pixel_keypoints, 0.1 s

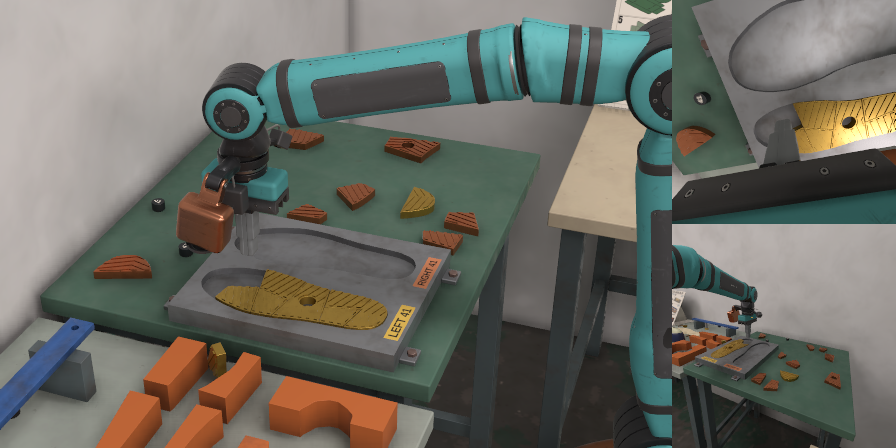R -124 30 1587, 1 85 52, 94 18 -30, 0. Camera 930, -1 -85 -52

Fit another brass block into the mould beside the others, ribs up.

R406426493396534494425541491
